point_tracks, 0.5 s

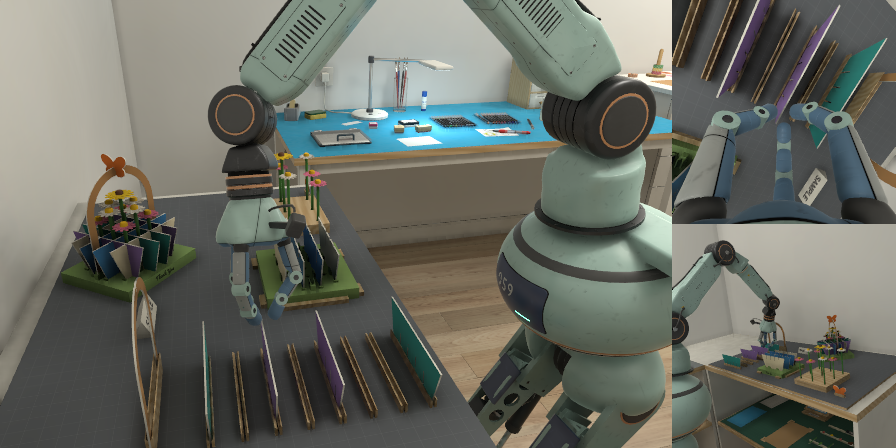R -100 114 708, 7 99 9, -97 9 -22, 17, tips 0 -17 146, 14 8 146, -14 8 147. Base. Camera 486, 0 -91 -41
0: (251.5, 219.1, 0.697)
1: (273.4, 308.1, 0.712)
2: (244.8, 311.6, 0.704)
3: (0.000, -0.017, 0.146)
4: (0.014, 0.008, 0.146)
5: (-0.014, 0.008, 0.147)
base: (0.000, 0.000, 0.000)

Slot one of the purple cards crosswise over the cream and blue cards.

0: (251.8, 235.1, 0.707)
1: (273.5, 322.6, 0.722)
2: (245.2, 326.3, 0.713)
4: (0.015, 0.008, 0.146)
5: (-0.014, 0.009, 0.146)
